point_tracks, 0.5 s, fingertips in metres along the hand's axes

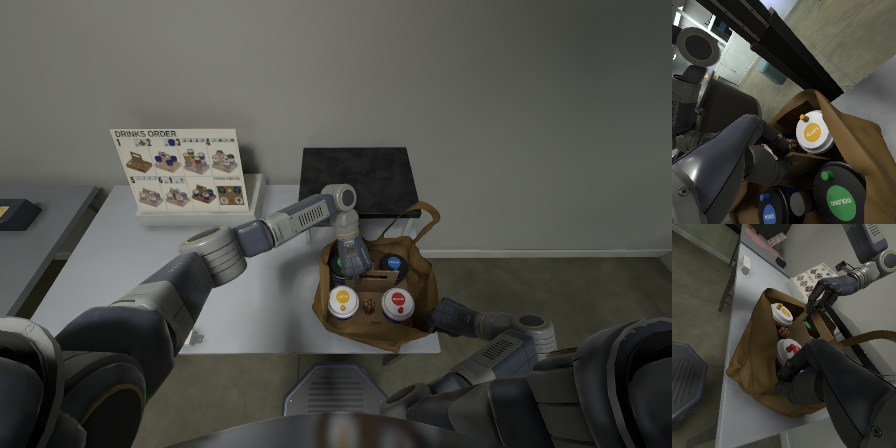R 258 277 698, -15 47 87, -86 -49 12, 0, tips 14 40 125, 24 46 124, 6 48 126, -10 43 56, -22 42 51. L 52 141 733, 22 52 82, -14 -82 56, 0, tips 12 -38 124, 25 -49 124, 6 -52 125, -10 -43 56, -22 -42 51. Base. Head 0 56. Camera 884, 0 -56 -83
0: (454.7, 318.6, 0.594)
1: (433.6, 327.2, 0.697)
2: (426.9, 323.3, 0.699)
3 thumb: (0.014, 0.040, 0.125)
4 index: (0.024, 0.046, 0.124)
5 middle: (0.006, 0.048, 0.126)
6 ring: (-0.010, 0.043, 0.056)
7 little: (-0.022, 0.042, 0.051)
10: (345.3, 254.9, 0.634)
11: (352.5, 269.5, 0.738)
12: (353.8, 276.0, 0.727)
13 thumb: (0.012, -0.038, 0.124)
14 index: (0.025, -0.049, 0.124)
15 middle: (0.006, -0.052, 0.125)
16 ring: (-0.010, -0.043, 0.056)
17 little: (-0.022, -0.042, 0.051)
base: (0.000, 0.000, 0.000)
head: (0.000, 0.977)

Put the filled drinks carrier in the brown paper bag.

0: (454.0, 319.0, 0.584)
1: (432.8, 327.7, 0.688)
2: (426.0, 323.7, 0.690)
3 thumb: (0.021, 0.081, 0.102)
4 index: (0.017, 0.030, 0.115)
5 middle: (0.003, 0.027, 0.112)
6 ring: (-0.011, 0.042, 0.056)
7 little: (-0.021, 0.042, 0.051)
10: (345.3, 254.8, 0.633)
11: (352.5, 269.3, 0.738)
12: (353.7, 275.8, 0.726)
13 thumb: (0.023, -0.075, 0.104)
14 index: (0.019, -0.034, 0.117)
15 middle: (0.004, -0.031, 0.112)
17 little: (-0.021, -0.041, 0.052)
